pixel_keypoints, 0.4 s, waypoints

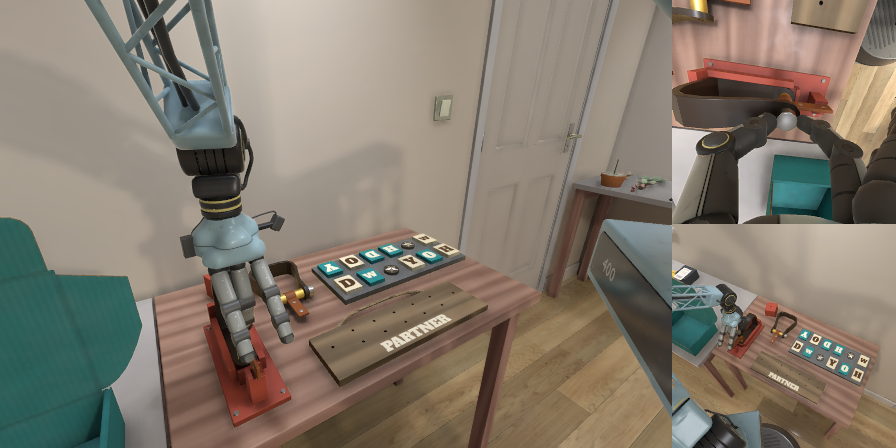R -171 146 561, 1 93 38, 58 30 -75, 23, tips 0 -21 176, 30 126 155, 0 25 181, -30 126 155. Camera 497, -2 -93 -38

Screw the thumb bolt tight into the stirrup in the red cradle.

R391532501396615504407635498t500499500i500500500m500501500r500500500
